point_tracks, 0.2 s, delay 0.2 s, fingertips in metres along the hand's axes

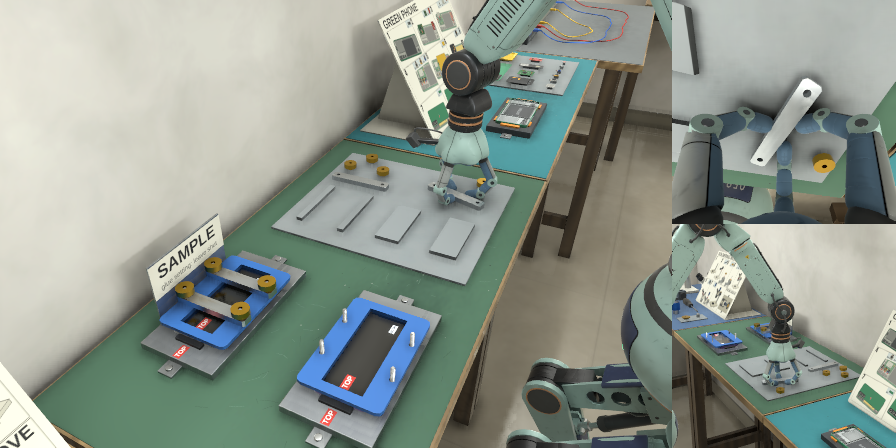R 234 -51 1053, 3 83 56, 70 -41 58, 28, tips 0 -22 131, 18 11 131, -19 11 131. Base. Camera 554, -2 -83 -56
0: (462.0, 140.1, 0.987)
1: (448.5, 201.6, 1.039)
2: (462.6, 192.1, 1.067)
3 thumb: (0.000, -0.022, 0.131)
4 index: (0.018, 0.011, 0.131)
5 middle: (-0.019, 0.011, 0.131)
base: (0.000, 0.000, 0.000)

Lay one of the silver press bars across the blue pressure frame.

0: (463.2, 130.2, 0.976)
1: (451.9, 191.3, 1.033)
2: (461.5, 185.0, 1.052)
3 thumb: (0.000, -0.019, 0.130)
4 index: (0.016, 0.009, 0.130)
5 middle: (-0.017, 0.009, 0.131)
